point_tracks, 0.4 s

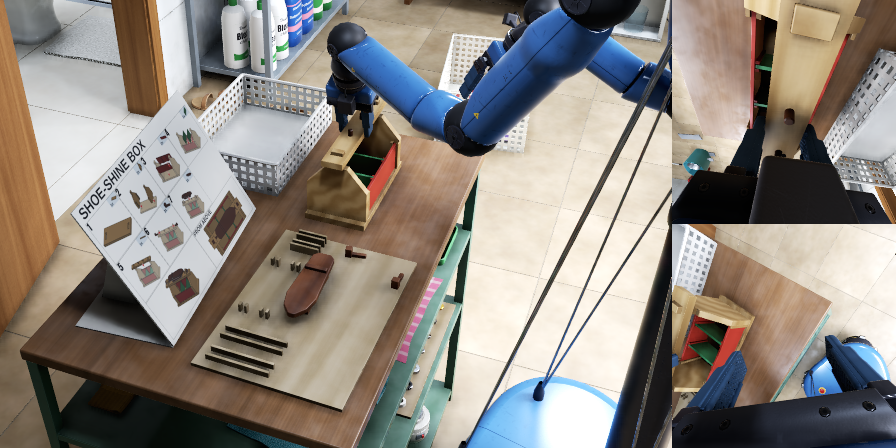R 316 -276 1910, -38 59 71, 89 3 45, 94. L 41 -201 1870, 9 62 78, -94 -22 28, 43. Base. Camera 1152, 1 -79 -61
0: (514.5, 50.4, 1.825)
1: (462.4, 89.3, 1.885)
2: (507.0, 94.6, 1.936)
10: (350.5, 82.4, 1.776)
11: (340.4, 122.5, 1.879)
12: (369.4, 128.3, 1.861)
base: (0.000, 0.000, 0.000)

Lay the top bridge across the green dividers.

0: (514.4, 50.4, 1.825)
1: (462.4, 89.3, 1.885)
2: (506.9, 94.6, 1.936)
10: (350.6, 89.4, 1.786)
11: (342.6, 129.3, 1.887)
12: (367.1, 134.2, 1.872)
